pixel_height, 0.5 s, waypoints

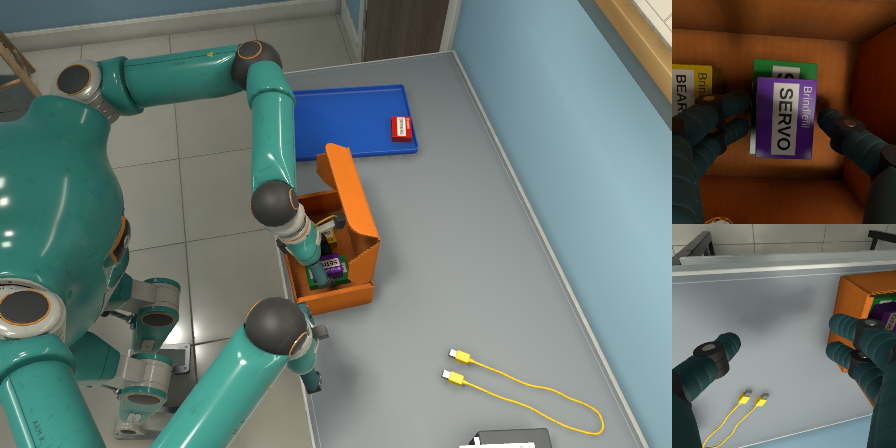R -31 858 340, 13 96 26, -27 -22 94, 66, tips 0 -42 145, 12 41 147, -12 40 147. L -8 948 542, 33 94 7, 25 -2 -97, 50, tips 0 34 145, 12 -33 146, -12 -34 146. Base. Camera 991, 1 83 56, 100 -1 0

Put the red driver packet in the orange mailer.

R307349133500500500501t500500501i500500500 L319261061505500484499t500501500m500501500 B500500500
